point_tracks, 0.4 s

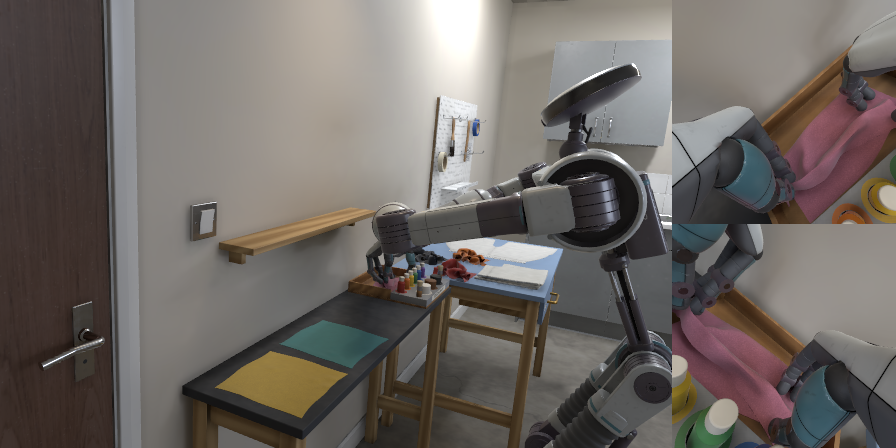R 263 219 2127, -9 98 19, -96 -14 25, 33, tips 22 31 153, 30 84 155, 6 84 154. L 180 209 1960, 14 99 4, 78 -8 -62, 0, tips 20 -47 154, 29 -63 155, 5 -59 154. Base. Camera 1437, 6 -98 -19
0: (401.4, 247.7, 2.104)
1: (404.3, 276.6, 2.121)
2: (391.8, 274.5, 2.134)
3: (0.022, 0.031, 0.153)
4: (0.030, 0.084, 0.155)
5: (0.006, 0.084, 0.154)
10: (377.6, 246.5, 1.955)
11: (384.0, 277.3, 1.954)
12: (379.7, 277.4, 1.966)
13: (0.020, -0.047, 0.154)
14: (0.029, -0.063, 0.155)
15: (0.005, -0.059, 0.154)
base: (0.000, 0.000, 0.000)

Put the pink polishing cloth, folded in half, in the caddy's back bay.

0: (401.5, 247.7, 2.104)
1: (401.4, 276.1, 2.124)
2: (394.8, 275.0, 2.131)
3: (0.023, 0.052, 0.148)
4: (0.029, 0.070, 0.151)
5: (0.006, 0.077, 0.152)
10: (377.6, 246.6, 1.955)
11: (384.0, 277.3, 1.954)
12: (379.7, 277.4, 1.966)
13: (0.025, -0.079, 0.140)
14: (0.028, -0.041, 0.144)
15: (0.007, -0.051, 0.149)
